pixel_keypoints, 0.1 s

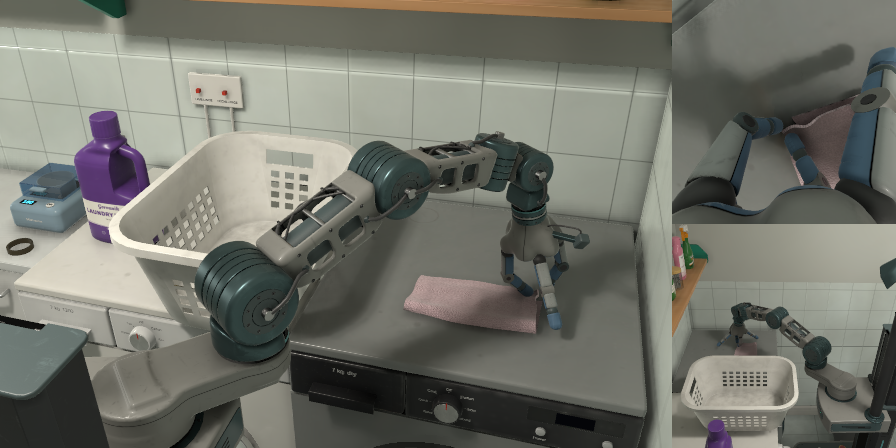R 376 119 1325, 22 83 52, -98 21 8, 11, tips 0 -15 158, 124 0 138, 0 15 158, -124 0 138. Camera 811, -3 -86 -51

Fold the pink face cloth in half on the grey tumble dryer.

R693516500703591501691595500t500505500i500500500m500495500r500500500
